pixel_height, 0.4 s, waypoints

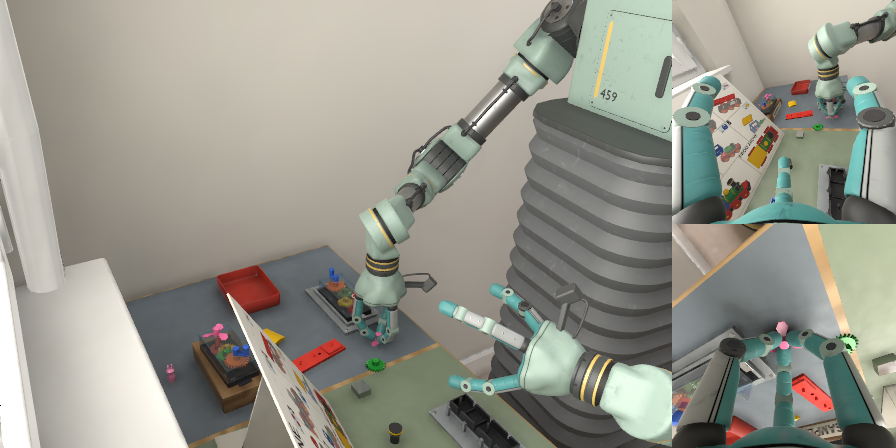R 88 709 886, 0 100 0, -50 0 -87, 6, tips 0 -11 146, 10 5 146, -9 5 146. L 187 491 628, -75 7 66, 63 -23 74, 142, tips 0 82 147, 71 -41 147, -71 -41 147. Base. Camera 723, 0 47 88, 100 -1 0

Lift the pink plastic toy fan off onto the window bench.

R377333014500500500505t500497501i503502500m497501500 L469326232500500500500 B500500500
